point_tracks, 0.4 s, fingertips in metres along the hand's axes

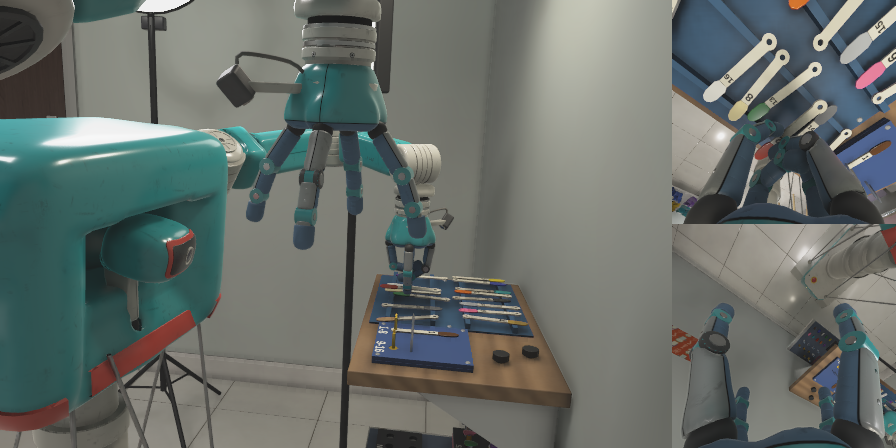R -3 -6 494, -4 98 21, 29 -19 94, 126, tips 0 -73 123, 72 0 123, 0 72 123, -72 0 123. L 127 107 1014, -3 98 21, 99 6 -16, 0, tips 0 -12 105, 10 0 123, 0 16 78, -11 0 124. Base. Camera 355, 3 -98 -21
0: (337.0, 71.8, 0.469)
1: (302.7, 233.6, 0.426)
2: (354.2, 202.4, 0.563)
3 thumb: (0.000, -0.073, 0.123)
4 index: (0.072, 0.000, 0.123)
5 middle: (0.000, 0.072, 0.123)
6 ring: (-0.072, 0.000, 0.123)
10: (410.5, 217.3, 0.989)
11: (412.5, 284.3, 1.012)
12: (401.1, 283.4, 1.016)
13 thumb: (0.000, -0.012, 0.105)
14 index: (0.010, 0.000, 0.123)
15 middle: (0.000, 0.016, 0.078)
16 ring: (-0.011, 0.000, 0.124)
base: (0.000, 0.000, 0.000)

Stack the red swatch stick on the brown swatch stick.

10: (413.8, 204.0, 0.966)
11: (415.2, 273.5, 0.986)
12: (404.6, 271.4, 0.997)
13 thumb: (0.000, -0.014, 0.102)
14 index: (0.005, 0.000, 0.121)
15 middle: (0.000, 0.017, 0.079)
16 ring: (-0.006, 0.000, 0.122)
